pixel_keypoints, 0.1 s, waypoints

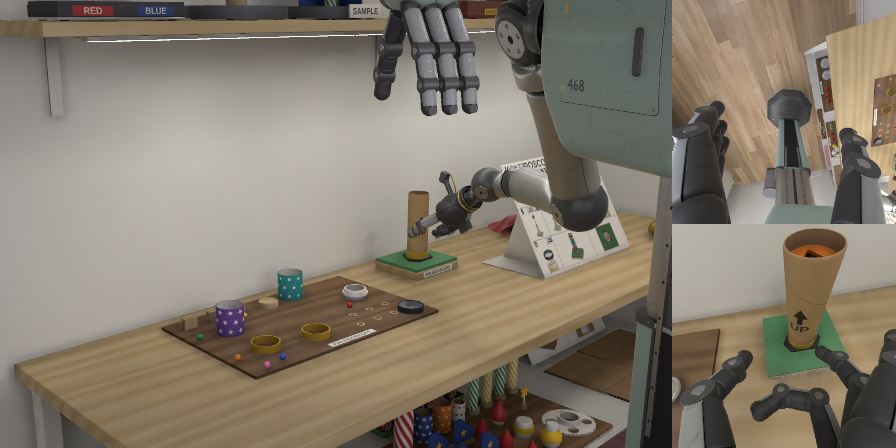R 224 15 1976, -48 43 76, 80 -14 59, 72, tips 0 -46 145, 23 104 128, 0 44 146, -23 -22 98. L 83 -140 866, 0 97 25, -39 -23 89, 126, tips 0 76 145, 23 -74 147, 0 -74 147, -23 -74 147. Base. Camera 634, 0 -97 -25

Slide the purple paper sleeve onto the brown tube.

R608450479568496478594488476t500499500i500500500m500500500r500500501 L578134501 B500500500
